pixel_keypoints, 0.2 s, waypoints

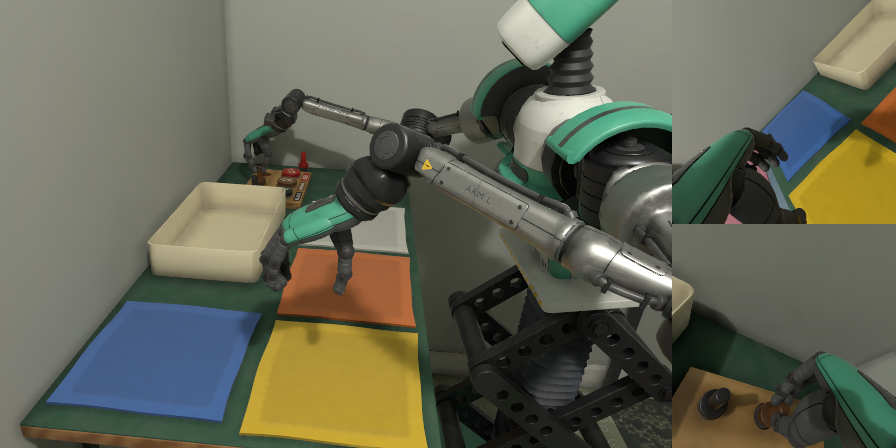R -219 -158 1428, -3 89 45, -93 -19 31, 7, tips 14 32 124, 23 51 125, 7 57 125, -11 43 56, -22 42 51. L -32 74 671, -5 90 43, 96 16 -22, 60, tips 15 -10 124, 21 -85 125, 4 -85 125, -12 -85 122, -27 -87 109. Base. Camera 557, 4 -90 -44

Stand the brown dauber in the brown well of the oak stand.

R420353500425416501420415499t500502500i500500500m500498499r500500500l501499501 L478456500506590499445572501t500501500i500500500m500500500r500500500 B500500500
